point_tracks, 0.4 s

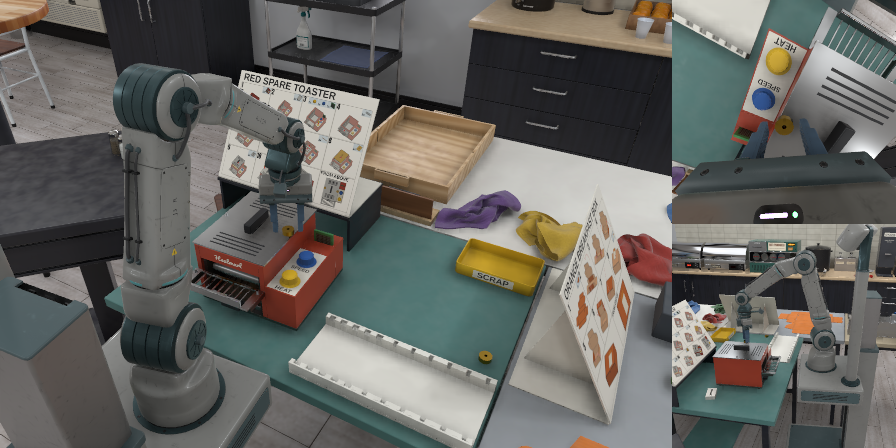R -107 3 1237, 0 82 57, -100 3 -5, 44. Base. Camera 913, 0 -82 -58
0: (284.5, 177.8, 1.168)
1: (301.4, 224.0, 1.238)
2: (272.6, 224.9, 1.235)
base: (0.000, 0.000, 0.000)

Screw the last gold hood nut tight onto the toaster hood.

0: (298.0, 166.6, 1.136)
1: (315.1, 213.1, 1.212)
2: (284.7, 217.1, 1.199)
